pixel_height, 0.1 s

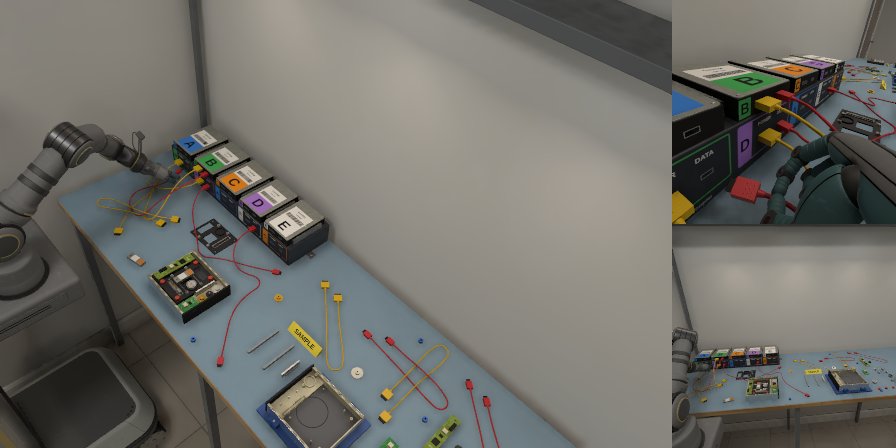R -405 1169 1290, 35 79 50, 82 -1 -57, 0, tips 16 31 91, 18 42 92, 5 38 54. Base. Camera 1203, 7 72 70, 99 -10 0

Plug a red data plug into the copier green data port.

R177176032500501500500t499505497i499495496m500500500 B500500500
